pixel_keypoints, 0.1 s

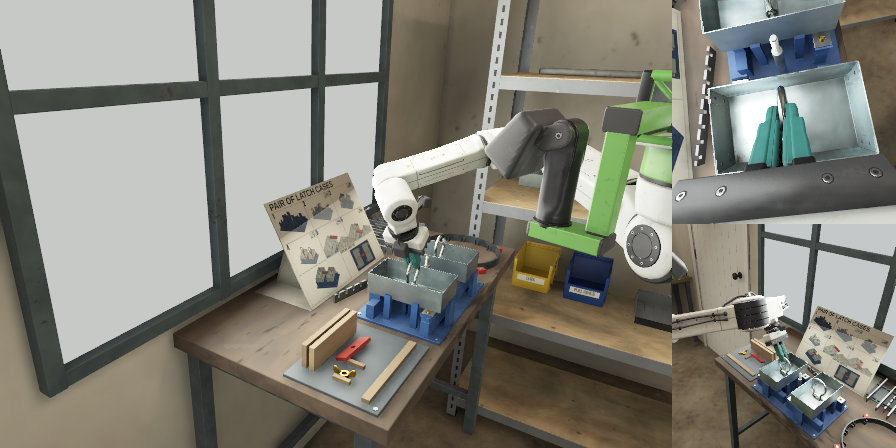R 190 90 1179, 28 61 74, 85 20 -48, 7. Base. Camera 630, 2 -94 -34

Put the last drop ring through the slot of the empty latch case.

R567510500568550503584556496 B500500500
